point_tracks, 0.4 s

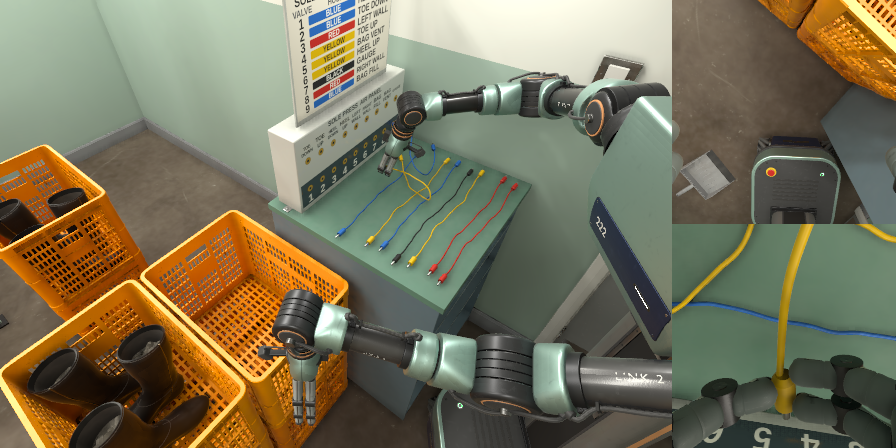R 161 -173 1196, -15 54 83, -47 70 -54, 7, tips 0 -13 129, 12 11 131, -12 12 131. L -53 311 768, 2 70 72, 6 -72 69, 126, tips 0 75 145, 12 -74 147, -12 -74 147. Base. Camera 823, -2 -69 -72
0: (397.6, 139.7, 1.096)
1: (388.4, 164.8, 1.203)
2: (385.0, 170.2, 1.188)
3: (0.000, -0.013, 0.129)
4: (0.012, 0.011, 0.131)
5: (-0.012, 0.012, 0.131)
10: (303.8, 350.9, 0.682)
11: (312.4, 344.0, 0.819)
12: (304.1, 417.1, 0.718)
13: (0.000, 0.075, 0.145)
14: (0.012, -0.074, 0.147)
15: (-0.012, -0.074, 0.147)
base: (0.000, 0.000, 0.000)

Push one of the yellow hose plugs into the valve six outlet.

0: (388.1, 126.9, 1.165)
1: (380.0, 150.7, 1.273)
2: (376.7, 154.1, 1.263)
3: (0.000, 0.005, 0.116)
4: (0.012, -0.005, 0.120)
5: (-0.012, -0.006, 0.119)
10: (303.8, 351.0, 0.682)
11: (312.3, 344.2, 0.819)
12: (304.1, 417.2, 0.718)
